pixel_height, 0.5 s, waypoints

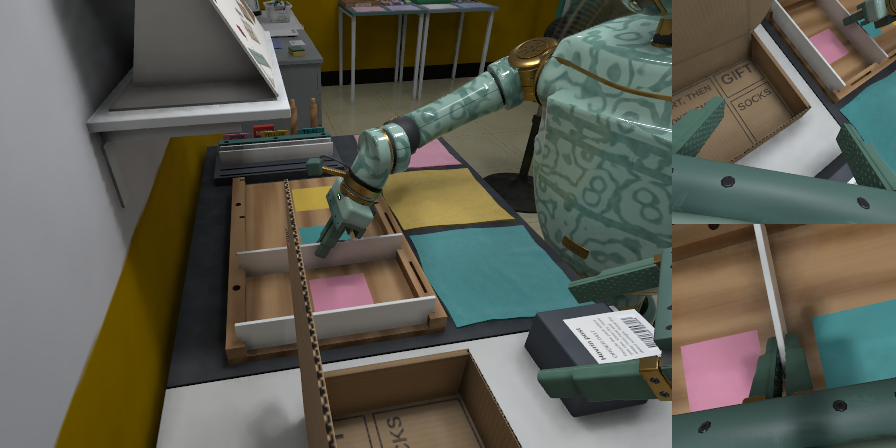R -30 465 597, -49 86 -9, -18 0 98, 5. L 200 280 242, -58 71 41, 57 -1 82, 110. Base. Camera 522, -1 57 82, 100 1 0

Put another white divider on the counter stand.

R321247056500500500515 L573331242
